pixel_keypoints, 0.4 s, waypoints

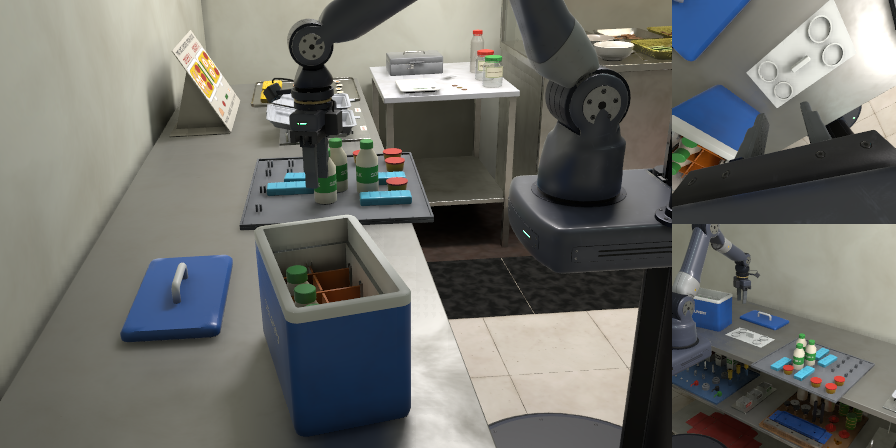R -32 -82 1258, 4 92 38, 30 -38 88, 44. Base. Camera 629, -4 -92 -39

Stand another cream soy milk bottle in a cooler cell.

R479303614473403615490389606 B500500500
